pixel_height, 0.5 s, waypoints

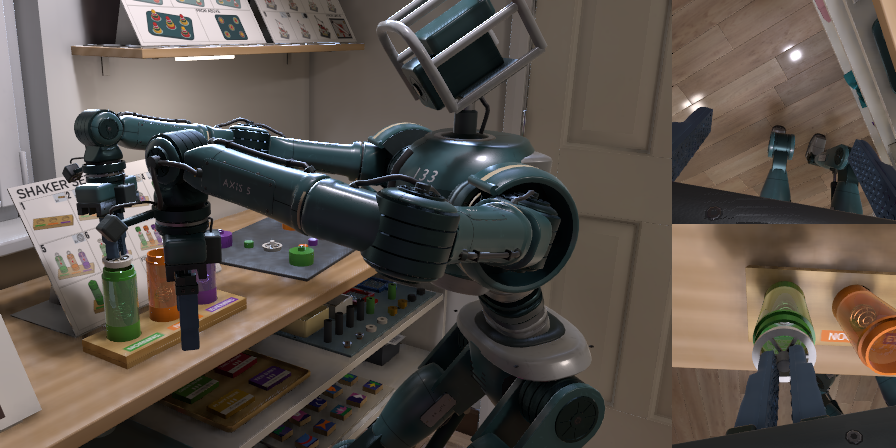R -374 373 1102, 8 100 -5, 29 3 96, 11. L -184 359 788, 0 100 0, -26 0 96, 110. Base. Camera 558, 0 28 96, 100 -1 0

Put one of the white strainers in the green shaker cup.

R116257171500500500490 L186318199 B500500500
